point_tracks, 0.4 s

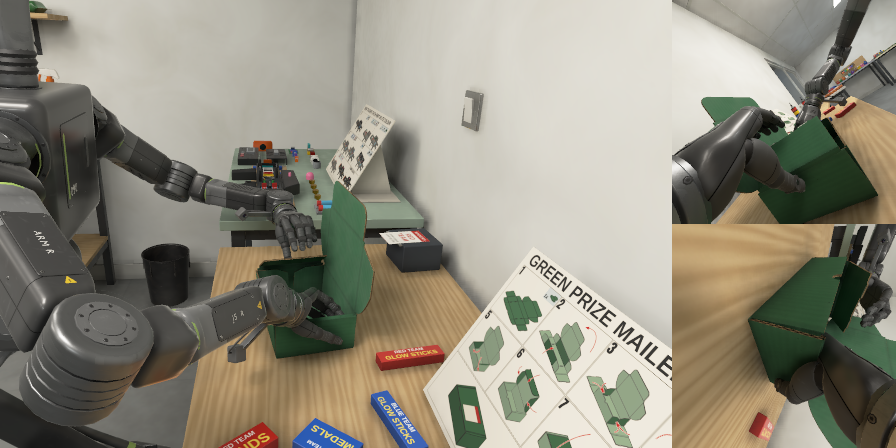R -6 214 907, 75 55 36, -28 -23 93, 6, tips 12 32 123, 21 53 125, 5 53 124, -12 54 121, -27 52 109. L -95 71 1053, 22 86 -46, -23 50 84, 88, tips 15 5 124, 21 -98 125, 4 -98 125, -12 -99 121, -27 -95 107. Base. Camera 1325, 4 -94 -35
0: (281.7, 304.6, 0.864)
1: (333.5, 338.8, 0.895)
2: (329.9, 332.7, 0.919)
3: (0.012, 0.032, 0.123)
4: (0.021, 0.053, 0.125)
5: (0.005, 0.053, 0.124)
6: (-0.012, 0.054, 0.121)
7: (-0.027, 0.052, 0.109)
10: (283.1, 209.1, 1.108)
11: (288.6, 265.7, 1.098)
12: (296.0, 243.9, 1.008)
13: (0.015, 0.005, 0.124)
14: (0.021, -0.098, 0.125)
15: (0.004, -0.098, 0.125)
16: (-0.012, -0.099, 0.121)
17: (-0.027, -0.095, 0.107)
base: (0.000, 0.000, 0.000)

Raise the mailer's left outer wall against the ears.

0: (281.5, 310.2, 0.865)
1: (333.1, 343.4, 0.898)
2: (330.3, 338.6, 0.916)
3: (0.016, 0.042, 0.121)
4: (0.020, 0.046, 0.122)
5: (0.004, 0.052, 0.123)
10: (278.5, 209.7, 1.104)
11: (286.7, 265.8, 1.093)
12: (296.7, 243.9, 1.009)
13: (0.015, 0.001, 0.125)
14: (0.021, -0.097, 0.125)
17: (-0.028, -0.099, 0.105)
